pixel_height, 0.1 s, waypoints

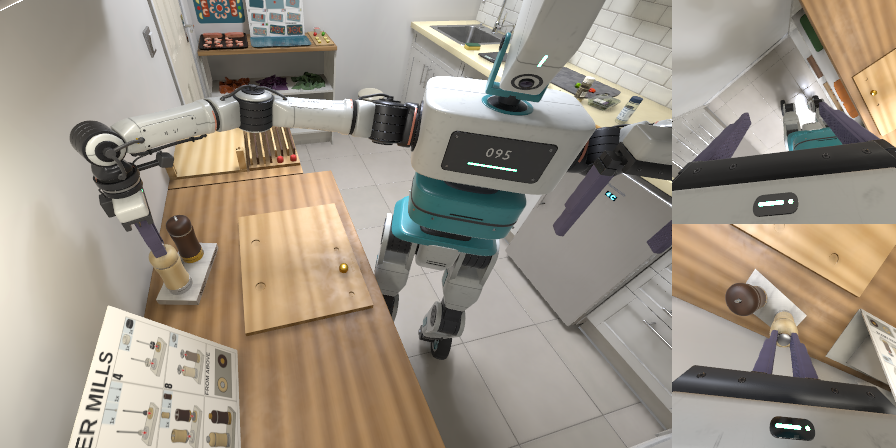R -378 542 448, 0 100 0, 53 0 -85, 24. L 440 338 326, 0 100 0, -97 0 23, 128. Base. Camera 719, 3 71 70, 100 -4 0

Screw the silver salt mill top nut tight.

R157246173500562500488 L608233382 B500500500
